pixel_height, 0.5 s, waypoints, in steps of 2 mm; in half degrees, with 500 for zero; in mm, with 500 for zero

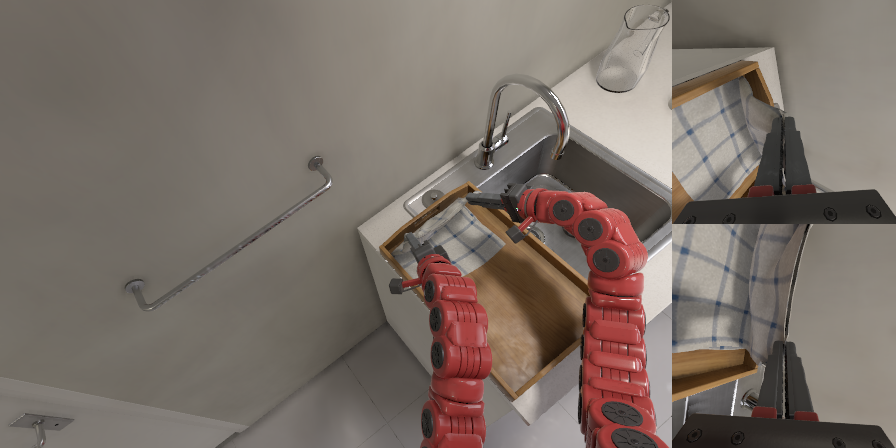R 155 862 539, -67 53 53, -37 -85 38, 2. L 3 862 447, -24 57 79, -29 -81 50, 3. Camera 1924, -17 85 50, 98 20 0

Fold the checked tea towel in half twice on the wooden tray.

R489225502491493485498 L429265502482501504498
